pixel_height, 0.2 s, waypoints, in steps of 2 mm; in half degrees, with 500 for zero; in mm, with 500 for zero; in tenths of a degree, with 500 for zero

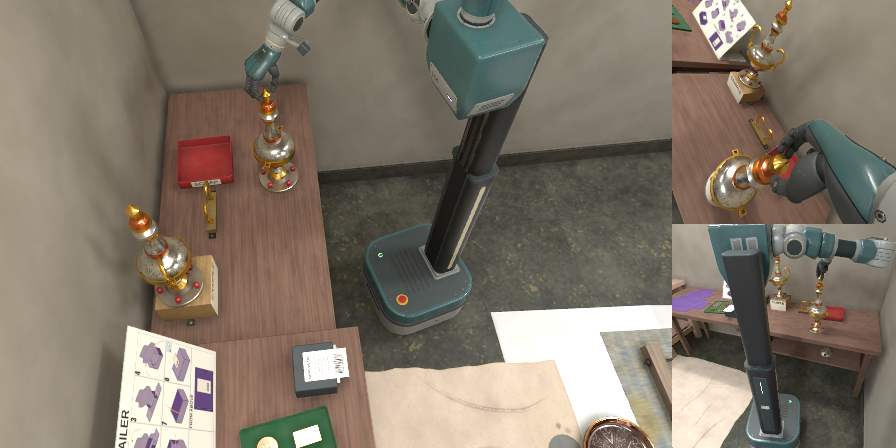R -200 1035 1068, 0 100 1, -81 1 -59, 32, tips 15 23 124, 23 70 126, 6 70 125, -10 40 65, -22 39 58. Base. Camera 2165, 0 86 52, 100 0 0

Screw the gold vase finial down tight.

R264091565499461500499t500500500i500500500m500500500r500500500l500500501 B500500500
